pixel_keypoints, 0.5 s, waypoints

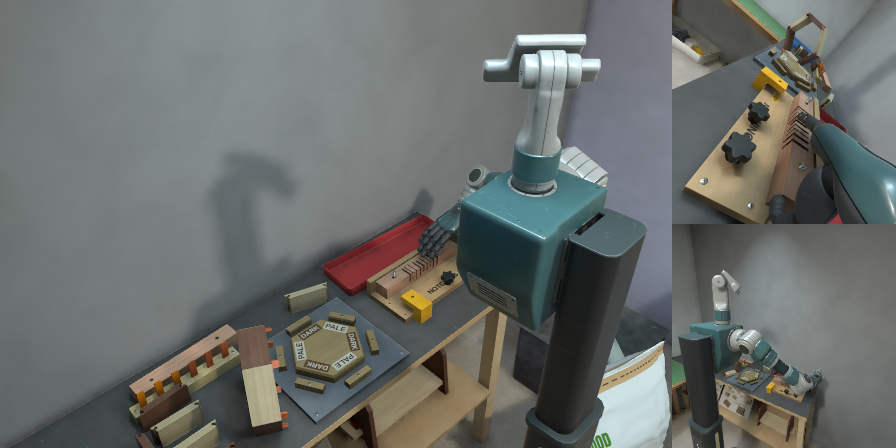R 330 79 1814, -8 87 49, -78 26 -57, 96, tips 17 17 107, 27 143 97, 4 153 102, -18 145 98, -38 123 85. Base. Camera 1186, -5 -81 -59

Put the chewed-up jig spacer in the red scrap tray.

R616483494622530495595547494t499501500i500500500m500500500r500500500l501500500 B500500499
